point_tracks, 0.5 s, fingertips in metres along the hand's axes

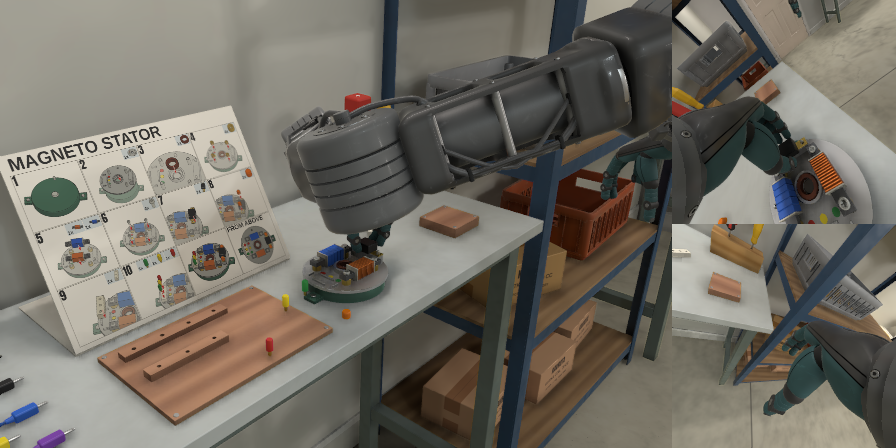R 502 -37 1114, -1 91 41, -27 -40 88, 86, tips 15 -4 125, 24 97 125, 6 98 125, -10 40 66. L 52 28 1085, 0 91 41, -73 28 -62, 31, tips 15 -24 125, 24 -70 126, 6 -70 125, -10 -41 65. Base. Camera 529, 1 -91 -41
0: (641.9, 133.7, 1.064)
1: (649.5, 213.3, 1.067)
2: (607.9, 190.5, 1.160)
3 thumb: (0.015, -0.004, 0.125)
4 index: (0.024, 0.097, 0.125)
5 middle: (0.006, 0.098, 0.125)
6 ring: (-0.010, 0.040, 0.066)
10: (367.9, 172.2, 1.035)
11: (355.2, 244.5, 1.069)
12: (376.6, 235.5, 1.100)
13 thumb: (0.015, -0.024, 0.125)
14 index: (0.024, -0.070, 0.126)
15 middle: (0.006, -0.070, 0.125)
16 ring: (-0.010, -0.041, 0.065)
base: (0.000, 0.000, 0.000)

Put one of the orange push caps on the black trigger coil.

0: (641.9, 133.7, 1.064)
1: (649.4, 213.3, 1.067)
2: (607.9, 190.5, 1.160)
3 thumb: (0.015, -0.004, 0.124)
10: (368.4, 158.4, 1.026)
11: (355.6, 231.8, 1.059)
12: (377.1, 223.1, 1.091)
14 index: (0.024, -0.071, 0.125)
15 middle: (0.006, -0.069, 0.125)
